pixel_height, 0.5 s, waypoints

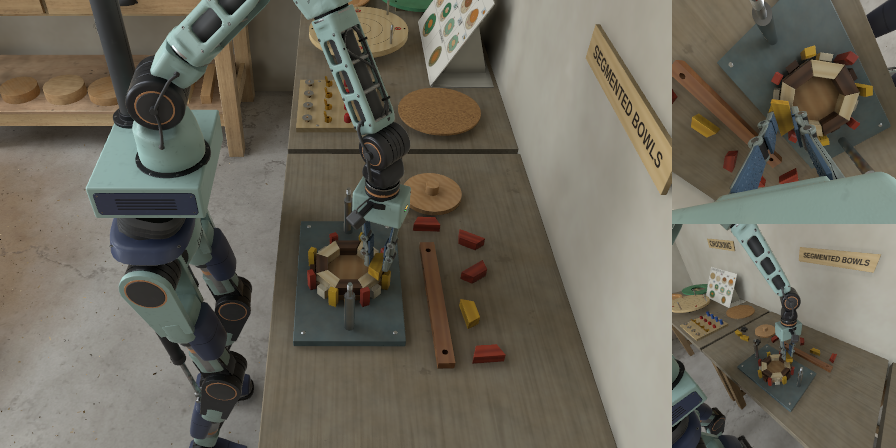R 82 945 890, 0 100 0, -92 0 38, 25. Base. Camera 1042, 0 69 72, 100 0 0

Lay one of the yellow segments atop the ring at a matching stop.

R377260088500499500489 B499500500
